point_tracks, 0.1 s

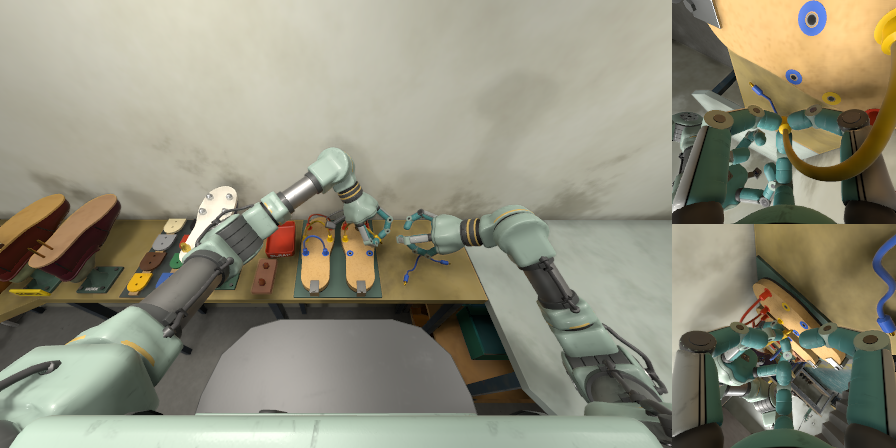R 180 34 598, -68 10 73, -22 92 -32, 37, tips 0 -27 133, 23 13 132, -23 13 132. L 118 45 628, 50 76 41, -55 -8 83, 9, tips 0 13 132, 10 -6 133, -11 -6 132. Base. Head 0 49. Camera 581, 0 -66 -75
0: (449.7, 232.8, 0.511)
1: (403.7, 225.9, 0.607)
2: (401.2, 245.9, 0.589)
3: (0.000, -0.027, 0.133)
4: (0.023, 0.013, 0.132)
5: (-0.023, 0.013, 0.132)
10: (357.4, 205.1, 0.580)
11: (373.5, 238.5, 0.640)
12: (380.9, 239.9, 0.616)
13: (0.000, 0.013, 0.132)
14: (0.010, -0.006, 0.133)
15: (-0.011, -0.006, 0.132)
base: (0.000, 0.000, 0.000)
head: (0.001, 0.849)

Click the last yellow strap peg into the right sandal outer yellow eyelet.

0: (449.7, 232.8, 0.511)
1: (403.7, 225.9, 0.608)
2: (401.2, 245.9, 0.589)
10: (357.4, 205.1, 0.580)
11: (374.7, 238.7, 0.637)
12: (379.7, 239.7, 0.620)
13: (0.000, -0.002, 0.120)
14: (-0.010, 0.006, 0.113)
15: (0.009, 0.006, 0.113)
